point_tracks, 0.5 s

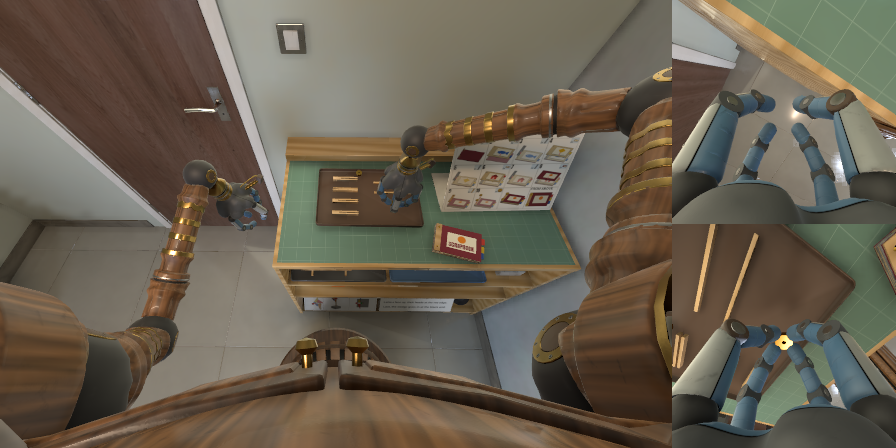R 210 -77 931, -1 49 87, -27 84 -48, 20, tips 0 -20 178, 19 0 177, 0 20 178, -19 0 178. L -296 -32 955, 25 35 90, 94 13 -31, 40, tips 0 30 179, 30 0 179, 0 -29 179, -30 0 179. Base. Camera 848, 0 -50 -87
0: (401.3, 180.1, 0.826)
1: (394.6, 197.0, 0.940)
2: (392.8, 205.9, 0.921)
3: (0.000, -0.020, 0.178)
4: (0.019, 0.000, 0.177)
5: (0.000, 0.020, 0.178)
6: (-0.019, 0.000, 0.178)
10: (235.0, 200.2, 0.846)
11: (261.4, 215.2, 0.946)
12: (247.6, 213.2, 0.964)
13: (0.000, 0.030, 0.179)
14: (0.030, 0.000, 0.179)
15: (0.000, -0.029, 0.179)
16: (-0.030, 0.000, 0.179)
base: (0.000, 0.000, 0.000)

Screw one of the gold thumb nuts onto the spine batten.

0: (441.5, 198.1, 0.802)
1: (427.2, 215.2, 0.912)
2: (431.1, 220.9, 0.900)
3: (0.000, -0.014, 0.174)
4: (0.011, -0.002, 0.173)
5: (-0.001, 0.011, 0.174)
6: (-0.009, 0.001, 0.173)
10: (235.2, 200.3, 0.846)
11: (261.6, 215.3, 0.946)
12: (247.6, 213.3, 0.964)
15: (0.000, -0.030, 0.179)
